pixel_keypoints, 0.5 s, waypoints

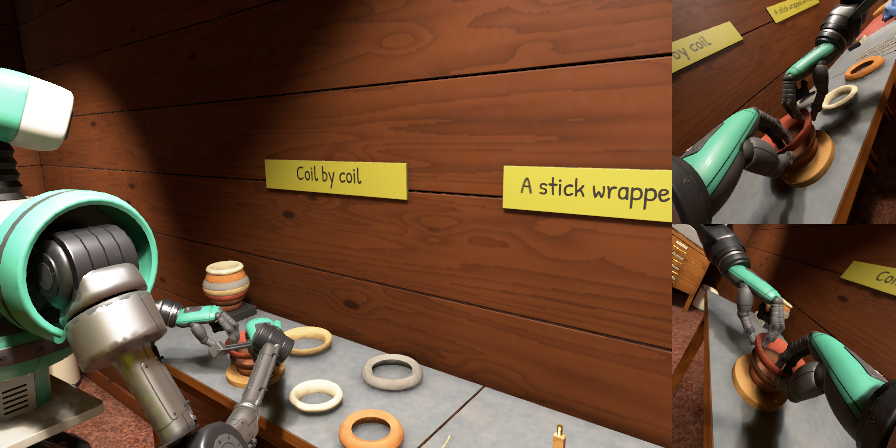R -182 295 1114, -13 73 67, -24 -68 70, 7, tips 15 36 123, 24 58 124, 6 59 124, -10 42 56, -22 41 51. L -254 288 1159, 56 80 20, -82 57 1, 7, tips 16 -36 123, 24 -59 124, 6 -58 125, -10 -43 56, -22 -42 51. Base. Camera 584, -4 -98 -20

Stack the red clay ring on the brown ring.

R421652502420704504419693500t503525489i498489496m499488493r499500501l501499501 L362629502390690502396683502t502474488i497513495m499512494r500500500l501501501 B500500500
